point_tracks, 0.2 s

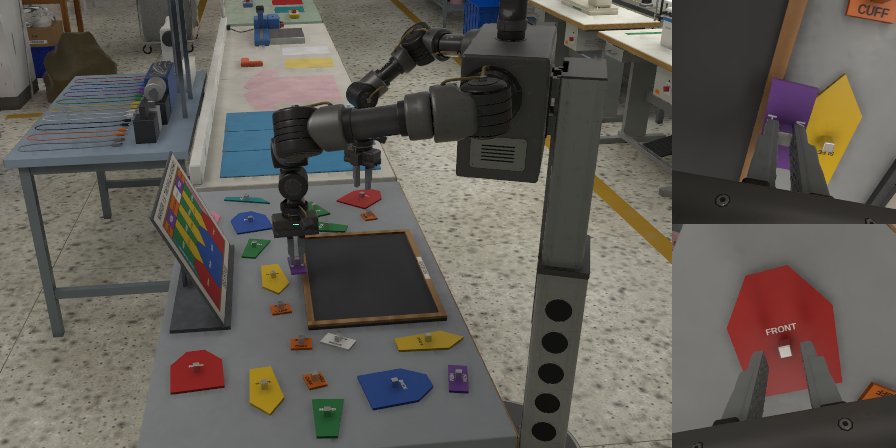R 84 -125 2408, 2 91 42, 80 24 -54, 31. L -99 88 1917, 2 91 42, -98 9 -15, 12. Base. Camera 955, -2 -91 -42
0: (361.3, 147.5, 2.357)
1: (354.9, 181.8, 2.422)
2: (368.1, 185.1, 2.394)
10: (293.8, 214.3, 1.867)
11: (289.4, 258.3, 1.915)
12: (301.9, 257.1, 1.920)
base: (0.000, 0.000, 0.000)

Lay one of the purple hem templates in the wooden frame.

0: (361.4, 147.4, 2.357)
1: (355.0, 181.6, 2.422)
2: (368.2, 185.0, 2.394)
10: (302.5, 202.6, 1.929)
11: (300.2, 245.3, 1.978)
12: (308.0, 244.7, 1.980)
